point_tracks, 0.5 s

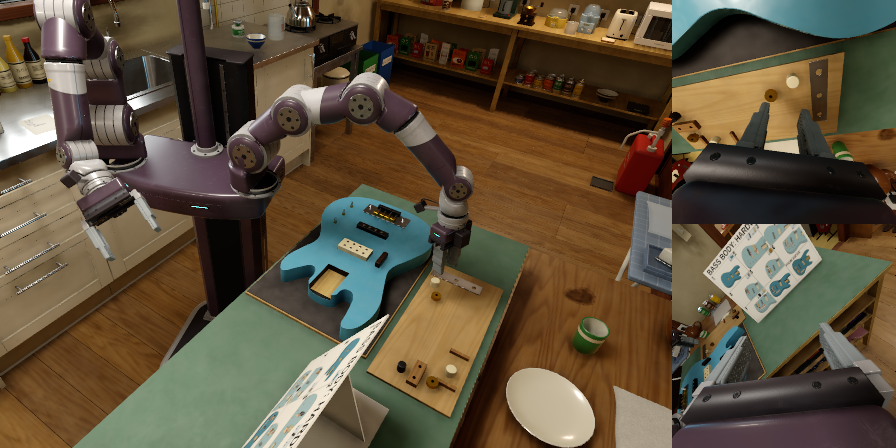R -412 32 885, 58 80 -16, -81 55 -18, 94. L 270 99 1085, 1 84 54, 80 -33 50, 41. Base. Camera 1684, 6 -79 -61
0: (101.3, 192.0, 0.904)
1: (155.7, 223.3, 0.895)
2: (104.8, 254.8, 0.874)
10: (450.8, 222.3, 1.020)
11: (452.5, 258.7, 1.100)
12: (436.0, 267.9, 1.070)
base: (0.000, 0.000, 0.000)

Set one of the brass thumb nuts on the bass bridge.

0: (101.3, 192.2, 0.904)
1: (155.8, 223.4, 0.895)
2: (104.9, 255.0, 0.874)
10: (450.7, 243.6, 1.009)
11: (448.4, 276.0, 1.097)
12: (431.5, 285.5, 1.067)
base: (0.000, 0.000, -0.001)
